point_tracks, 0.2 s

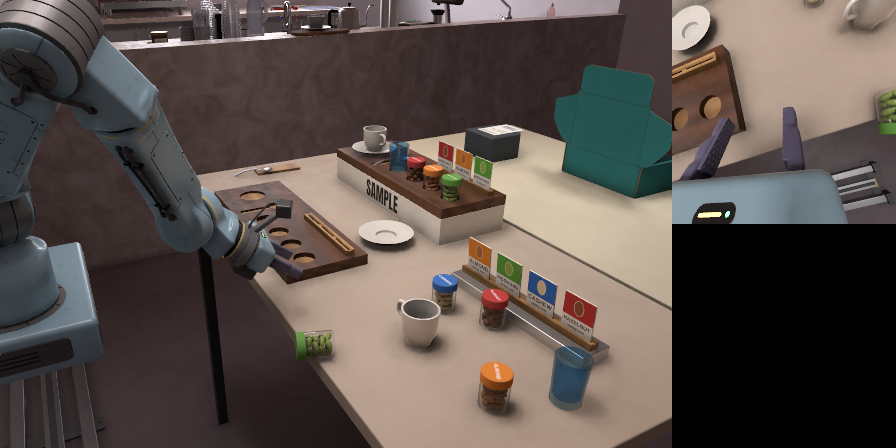R -70 77 953, 77 44 47, 30 40 -86, 60. Base. Camera 542, 0 -91 -42
0: (230.8, 238.5, 0.897)
1: (287.0, 258.3, 0.988)
2: (298.5, 281.0, 0.919)
base: (0.000, 0.000, 0.000)

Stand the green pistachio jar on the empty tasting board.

0: (224.5, 260.4, 0.855)
1: (288.8, 275.3, 0.940)
2: (298.4, 301.1, 0.870)
